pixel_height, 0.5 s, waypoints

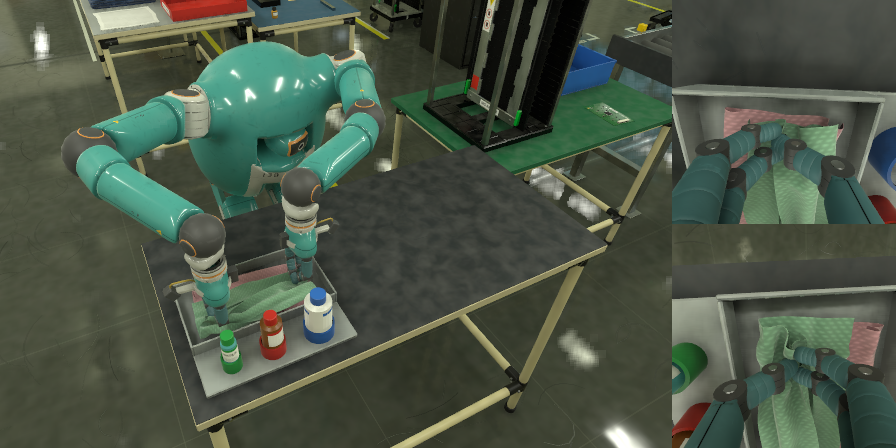R -219 761 597, -4 100 8, -44 -9 89, 0, tips 0 4 142, 12 17 144, -12 15 146. L -68 763 707, -4 100 -2, 44 0 -90, 0, tips 0 -3 143, 12 -10 144, -12 -1 146. Base. Camera 798, 1 66 76, 100 -1 0

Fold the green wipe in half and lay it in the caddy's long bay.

R219320029495500497500t500508495i500498499m500488496 L299277033502500498501t500490494i500504499m500512495 B500500500
